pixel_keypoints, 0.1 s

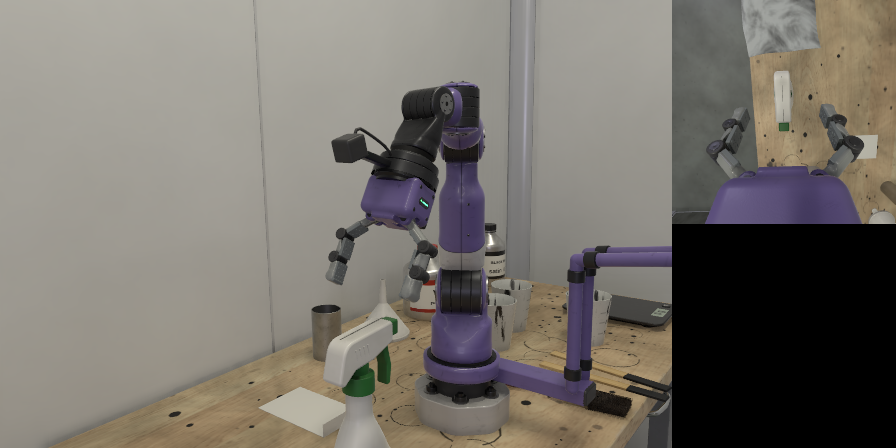R 32 67 585, -32 93 -21, -75 -11 65, 82. Camera 1372, -3 -98 -17

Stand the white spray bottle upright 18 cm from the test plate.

R569436498576614495498588499
